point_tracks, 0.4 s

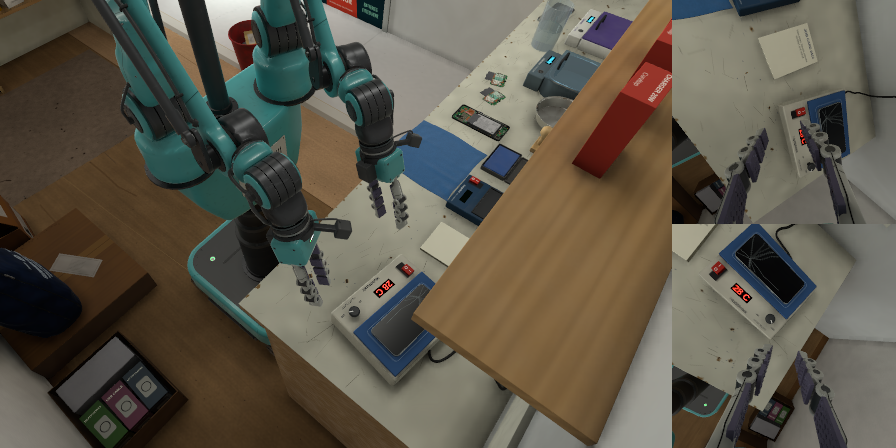R -33 116 801, 23 70 68, -30 71 -63, 36. L 114 -21 913, 22 73 64, 62 40 -67, 50. Camera 916, 1 -56 -83
0: (298.9, 242.5, 0.719)
1: (322.2, 274.0, 0.818)
2: (312.3, 298.5, 0.783)
10: (380.2, 166.4, 0.836)
11: (401.3, 219.5, 0.889)
12: (377.6, 206.7, 0.936)

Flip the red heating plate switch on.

done
